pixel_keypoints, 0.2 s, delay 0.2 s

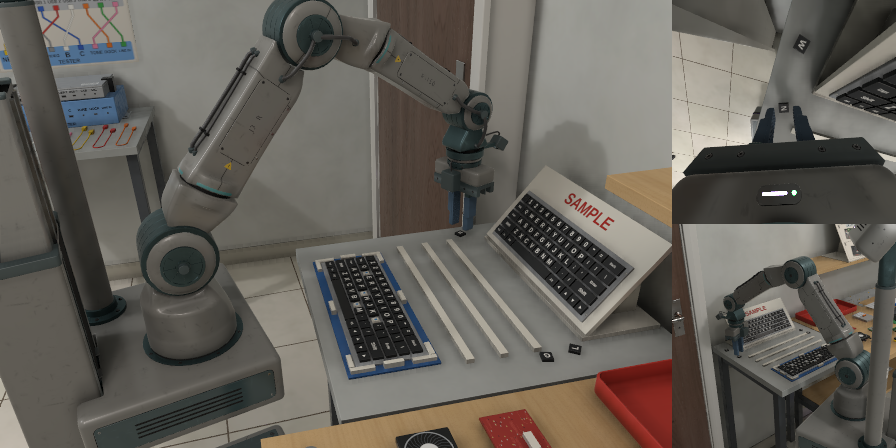R 248 -7 1096, 5 90 44, 57 33 -75, 25. Base. Camera 518, -5 -90 -44

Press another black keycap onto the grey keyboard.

R626414501615493502632504502 B500500500
